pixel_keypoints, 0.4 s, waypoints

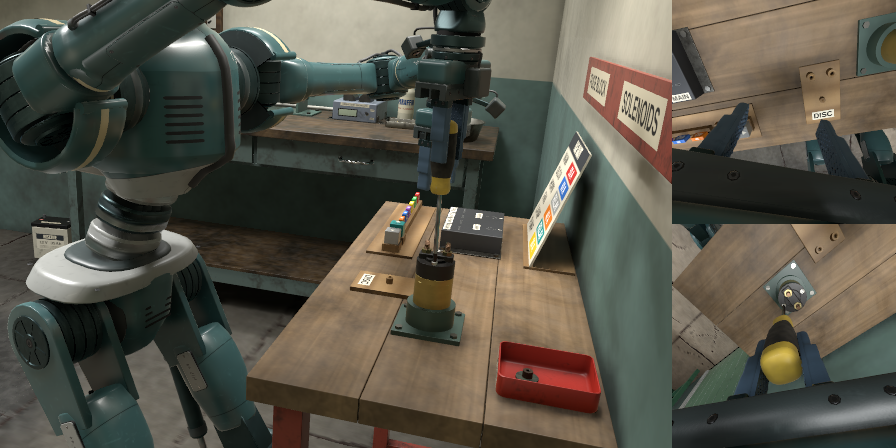R 150 -98 873, -5 95 30, 65 -20 73, 29. L 174 -78 1113, -7 95 30, -63 19 -75, 74. Base. Camera 428, 6 -95 -30

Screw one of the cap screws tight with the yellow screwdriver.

R617259500600394521615395480 L607327500 B500500500
